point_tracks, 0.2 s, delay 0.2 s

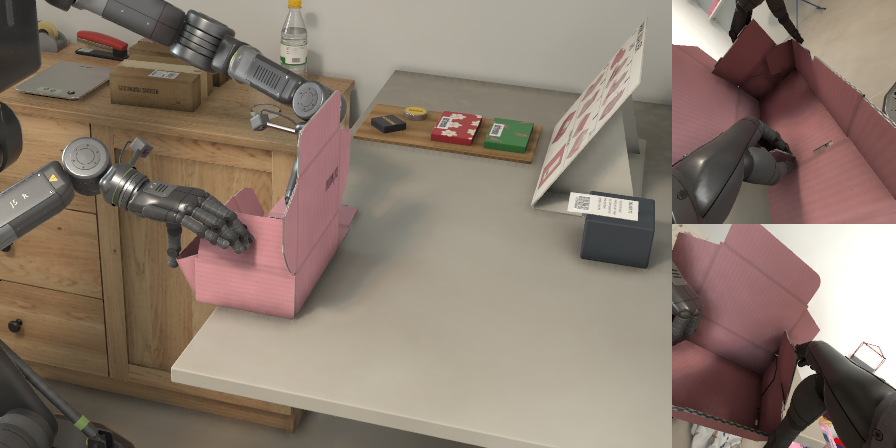R -178 37 1550, 50 82 29, 79 -29 -54, 96, tips 9 -31 113, 20 107 123, 4 106 125, -12 107 122, -28 103 103. L -55 21 1752, 4 90 43, 19 -43 88, 0, tips 14 -40 125, 21 -52 124, 4 -52 125, -13 -53 121, -28 -52 110. Base. Camera 1680, 4 -89 -46
0: (170.4, 181.0, 1.516)
1: (186.2, 259.0, 1.581)
2: (243.7, 237.2, 1.519)
3: (0.009, -0.031, 0.113)
4: (0.020, 0.107, 0.123)
5: (0.004, 0.106, 0.125)
6: (-0.012, 0.107, 0.122)
7: (-0.028, 0.103, 0.103)
10: (298.4, 169.4, 1.700)
11: (303.7, 233.1, 1.761)
12: (301.0, 238.4, 1.743)
13: (0.014, -0.040, 0.125)
14: (0.021, -0.052, 0.124)
15: (0.004, -0.052, 0.125)
16: (-0.013, -0.053, 0.121)
17: (-0.028, -0.052, 0.110)
base: (0.000, 0.000, 0.000)

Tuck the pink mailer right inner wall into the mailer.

0: (171.1, 181.7, 1.518)
1: (187.1, 259.7, 1.583)
2: (244.8, 237.2, 1.522)
3: (0.006, -0.030, 0.113)
4: (0.021, 0.106, 0.124)
5: (0.004, 0.107, 0.125)
7: (-0.028, 0.104, 0.102)
10: (297.0, 179.7, 1.712)
11: (301.4, 242.3, 1.774)
12: (298.7, 247.7, 1.757)
13: (0.017, -0.057, 0.118)
14: (0.020, -0.046, 0.122)
15: (0.005, -0.046, 0.123)
16: (-0.013, -0.051, 0.120)
17: (-0.028, -0.050, 0.109)
